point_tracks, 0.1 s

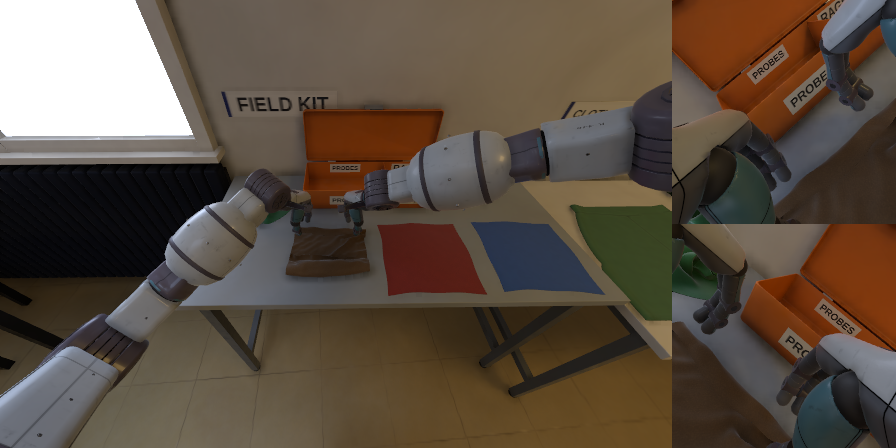R 59 0 815, -1 70 71, -24 -69 68, 44, tips 21 26 153, 30 90 155, 6 90 155. L -114 0 812, 0 70 71, -24 69 -68, 44, tips 21 -26 153, 30 -90 154, 6 -90 155. Base. Head 0 45. Camera 1448, 0 -71 -71
0: (354.9, 195.2, 0.730)
1: (355.5, 229.8, 0.793)
2: (349.9, 216.8, 0.836)
3: (0.021, 0.026, 0.153)
4: (0.030, 0.090, 0.155)
5: (0.006, 0.090, 0.155)
10: (297.0, 195.1, 0.727)
11: (297.9, 229.9, 0.791)
12: (304.3, 216.8, 0.834)
13: (0.021, -0.026, 0.153)
14: (0.030, -0.090, 0.154)
15: (0.006, -0.090, 0.155)
base: (0.000, 0.000, 0.000)
head: (0.001, 0.786)

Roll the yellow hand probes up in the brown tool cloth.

0: (353.8, 196.6, 0.744)
1: (354.2, 230.4, 0.808)
2: (348.7, 217.4, 0.851)
4: (0.030, 0.090, 0.154)
10: (298.1, 196.0, 0.743)
11: (298.9, 229.9, 0.807)
12: (305.1, 217.1, 0.850)
